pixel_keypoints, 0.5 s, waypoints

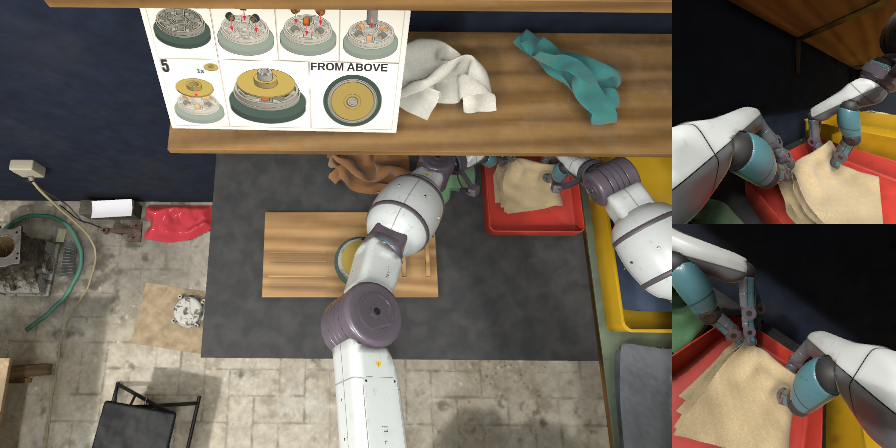R 550 -131 1246, -1 31 95, -1 -95 31, 0, tips 21 51 151, 30 70 154, 6 72 153. L 443 -175 1239, 69 18 70, -43 88 19, 0, tips 18 -47 154, 32 -58 153, 6 -63 154. Base. Camera 1209, 0 -26 -97

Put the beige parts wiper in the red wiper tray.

R730393501709427502708420500t502511496i500490497m500497499 L646366507665398505670388506t506475491i497511495m500506497 B500500500
